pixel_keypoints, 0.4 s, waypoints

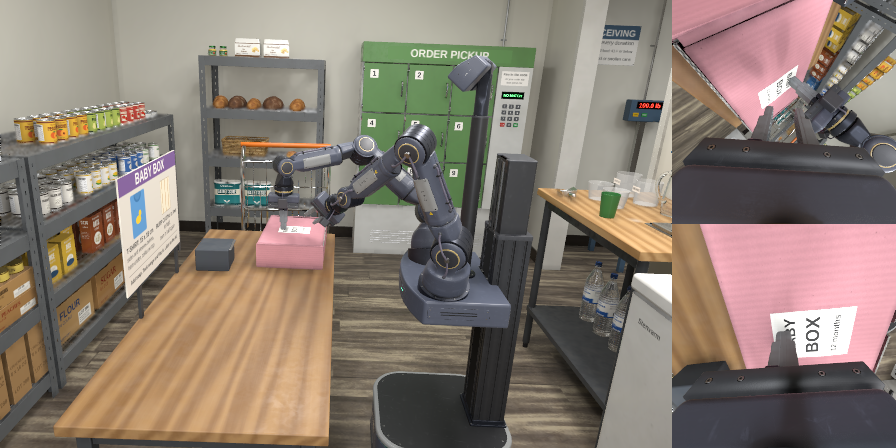R -193 7 1856, -4 95 30, 100 4 -1, 0. L -82 -25 1755, -58 27 77, -64 -73 -22, 30. Base. Camera 666, 4 -95 -30

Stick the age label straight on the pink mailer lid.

R453451498450498498456498498 L491471473460472465475499475 B500500500
